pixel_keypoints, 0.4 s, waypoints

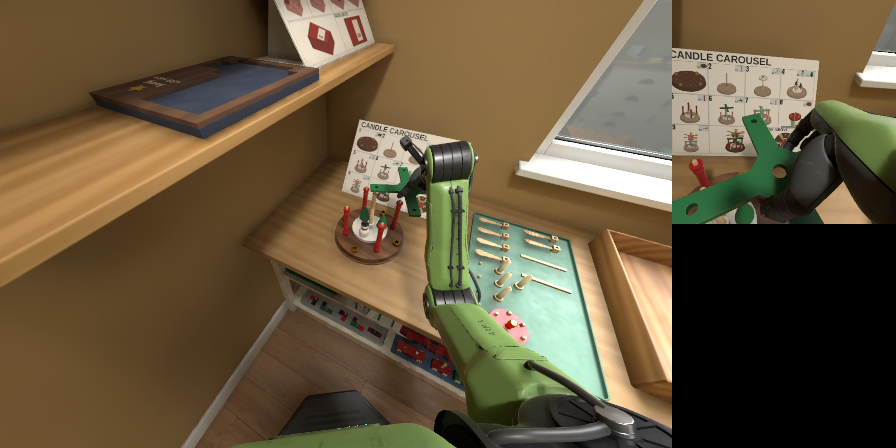R 203 -99 616, -30 38 88, 73 -50 47, 40, tips 15 8 125, 15 81 126, 6 44 65, -10 42 57. Base. Camera 643, 0 -68 -73

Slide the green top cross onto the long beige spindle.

R603405503568450508577440497t500507500i500493500m500500500r500499501 B475499535
